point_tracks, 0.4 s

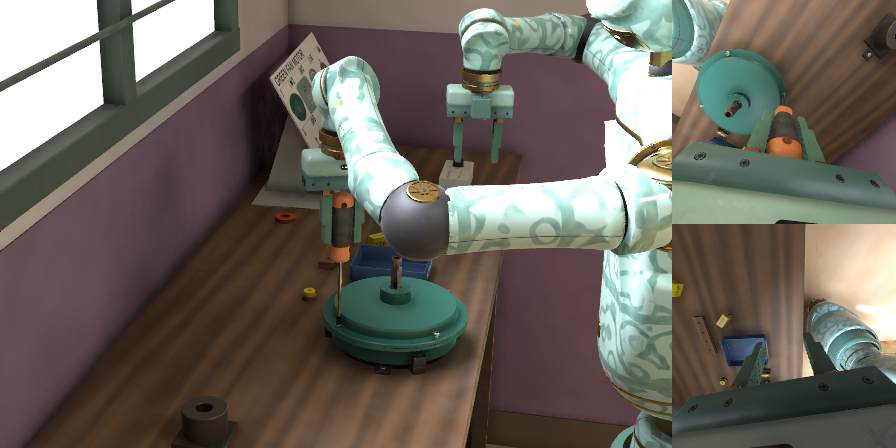R 244 -120 1951, -1 93 37, 100 3 -3, 52. L 8 13 1587, -3 94 35, -98 4 -20, 31. Base. Camera 801, 1 -93 -37
0: (479.5, 86.8, 1.907)
1: (454.4, 153.4, 1.952)
2: (496.0, 154.4, 1.950)
10: (342.9, 151.3, 1.545)
11: (322.5, 233.3, 1.582)
12: (358.0, 231.6, 1.593)
base: (0.000, 0.000, 0.000)

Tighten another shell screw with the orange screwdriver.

0: (478.8, 87.1, 1.907)
1: (453.9, 153.7, 1.953)
2: (495.5, 154.7, 1.950)
10: (342.8, 150.6, 1.542)
11: (329.1, 235.1, 1.572)
12: (351.3, 228.2, 1.599)
